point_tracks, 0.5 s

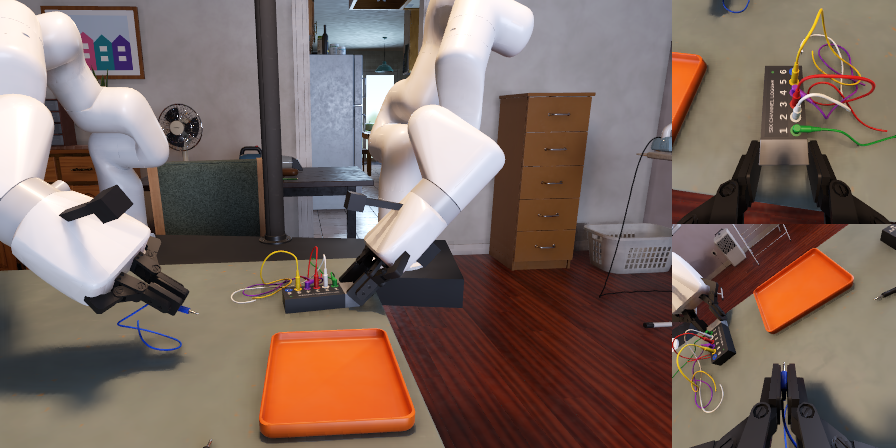R -196 78 502, 83 54 15, -27 62 -74, 6. L 36 86 669, -68 73 3, -20 -23 95, 44. Camera 1074, -1 -97 -24
0: (64.5, 234.5, 0.484)
1: (167.9, 283.5, 0.511)
2: (155.2, 300.1, 0.492)
10: (413.6, 222.4, 0.665)
11: (353.5, 273.2, 0.699)
12: (364.4, 288.2, 0.638)

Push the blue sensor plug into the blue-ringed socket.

0: (137.1, 176.2, 0.498)
1: (218.7, 244.7, 0.540)
2: (206.1, 255.6, 0.539)
10: (413.7, 222.3, 0.665)
11: (354.4, 274.1, 0.695)
12: (363.6, 286.9, 0.643)
